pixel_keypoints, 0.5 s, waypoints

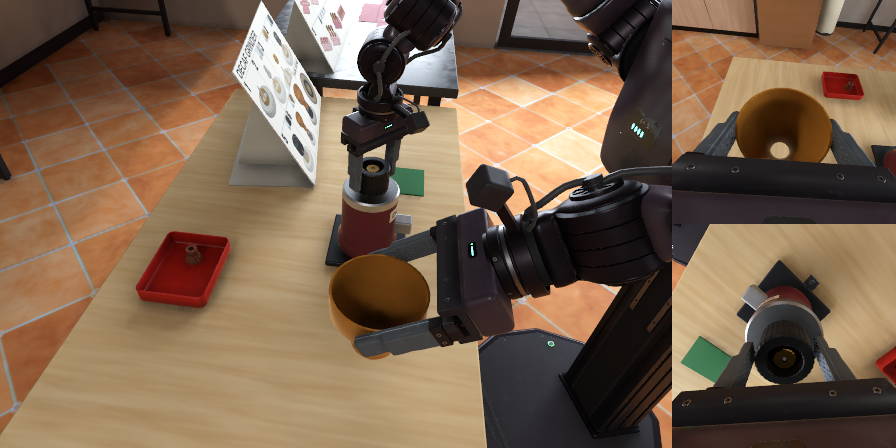R 63 -84 810, -2 74 67, -78 40 -47, 68. L 39 72 458, -83 32 45, 15 -66 74, 94. Base. Camera 641, 2 -75 -67

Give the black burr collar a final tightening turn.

R540332501555425479516428523 L660558500543550495533681505
